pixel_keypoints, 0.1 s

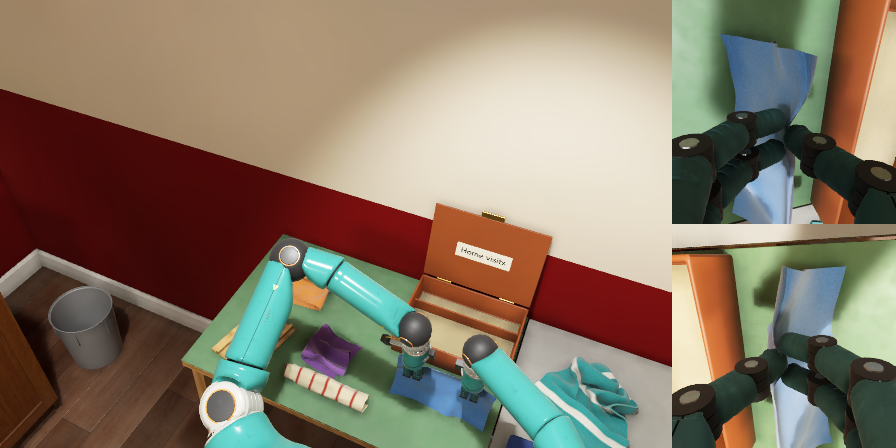R 319 380 1408, 12 52 84, -40 81 -44, 0, tips 0 -7 146, 12 5 147, -12 5 147. L 198 340 1450, 15 52 84, 40 -81 43, 0, tips 0 8 146, 12 -7 147, -12 -6 147. Base. Camera 1336, 0 -75 -66

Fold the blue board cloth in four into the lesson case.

R641704499641715502637731502t500519490i500486493m500486493 L581673500585687503582698504t500481490i500513494m500516493 B500500500
